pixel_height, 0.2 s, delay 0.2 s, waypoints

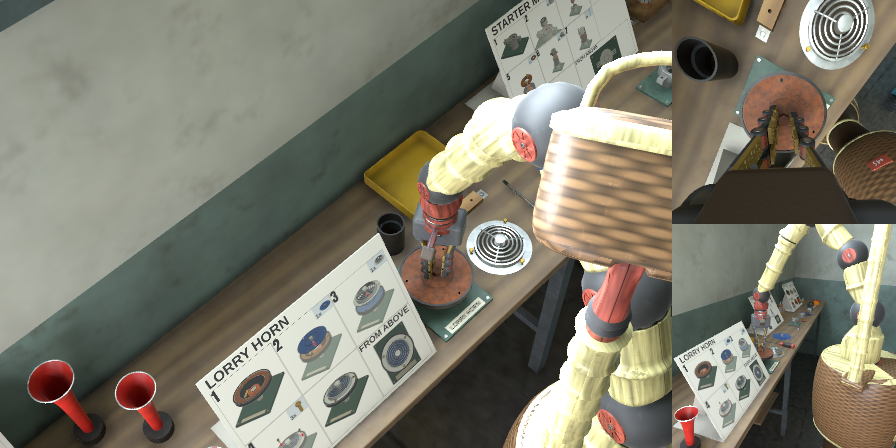R 96 1453 912, 0 100 0, 96 0 -29, 17. Base. Camera 1552, -6 82 58, 100 7 0

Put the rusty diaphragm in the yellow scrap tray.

R437263110500500499483 B500500500
